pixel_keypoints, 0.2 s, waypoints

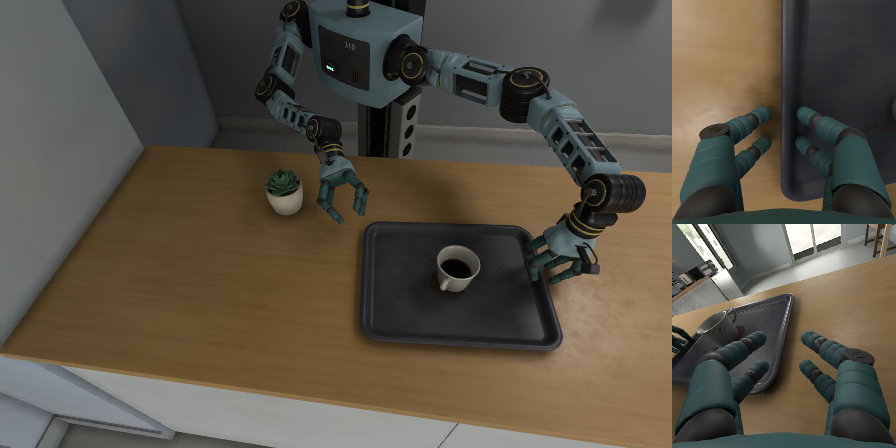R 26 -27 851, 25 91 -32, -91 34 24, 35, tips 18 -26 131, 19 26 131, -19 26 131, -19 -26 131. L 434 97 795, -14 67 73, -99 -15 -5, 26, tips 19 21 131, 19 -21 131, -19 -22 130, -19 21 131. Camera 716, -5 -64 -77

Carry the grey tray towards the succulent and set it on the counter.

R497413499523473498499488500t500500500i500501500m500500500r500500500 L734515504692568504709571503t500495500i500505500m500503501r500495500
